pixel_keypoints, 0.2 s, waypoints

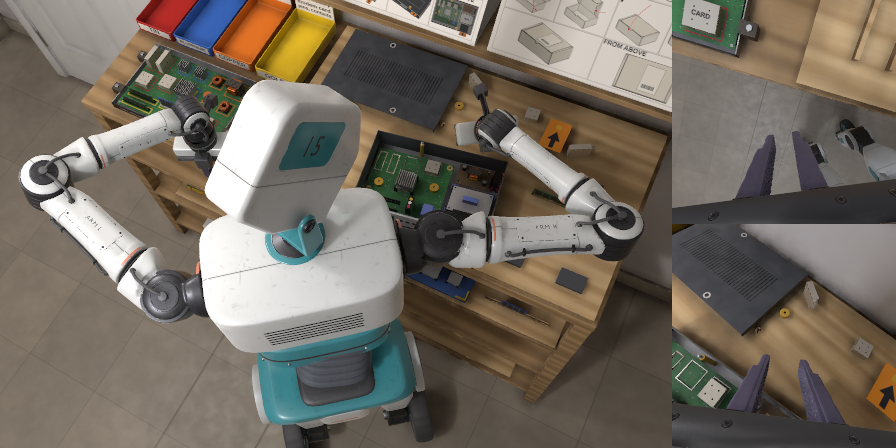R 328 -215 1594, 3 -10 99, 99 -14 -5, 43. L -266 -104 1583, 10 44 89, 99 2 -12, 26. Base. Camera 1448, -10 -44 -89

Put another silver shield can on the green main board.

R643361502625361503652360500 L373391500
